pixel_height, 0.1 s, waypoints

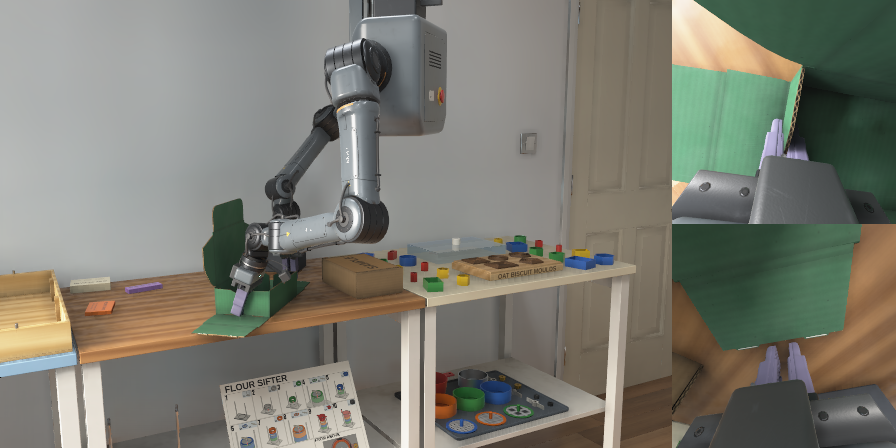R -149 501 2063, 4 99 14, -97 0 26, 14. L -262 496 1682, -34 94 9, 25 0 97, 7. Base. Camera 515, 0 16 99, 100 2 0

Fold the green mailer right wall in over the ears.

R289277011498499500500 L239313009499501498493 B501500500
